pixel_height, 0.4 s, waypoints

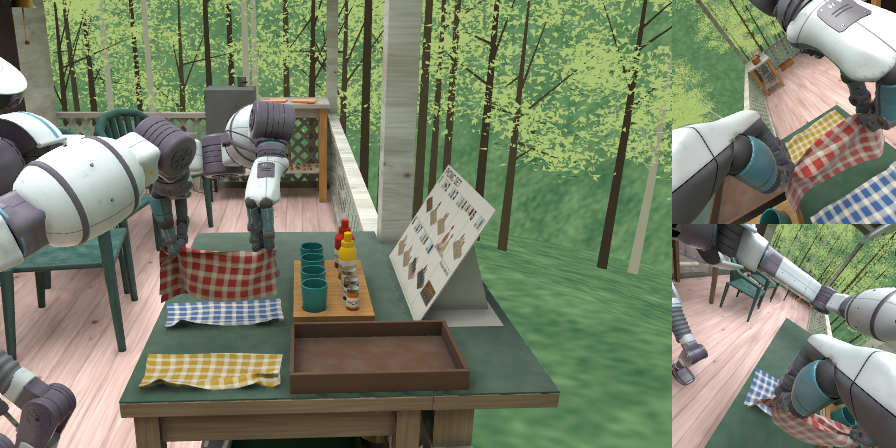R -320 428 1171, -1 100 2, -6 -2 100, 0, tips 18 46 154, 29 60 154, 6 63 155. L -145 429 1188, -1 100 2, -6 -2 100, 0, tips 22 -51 153, 32 -60 154, 6 -59 153. Base. Camera 633, 0 31 95, 100 -1 0

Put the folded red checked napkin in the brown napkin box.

R170246205499500500501t506534486i499480491m501489494 L259244204500500499500t504474488i496519491m501507496 B500500500
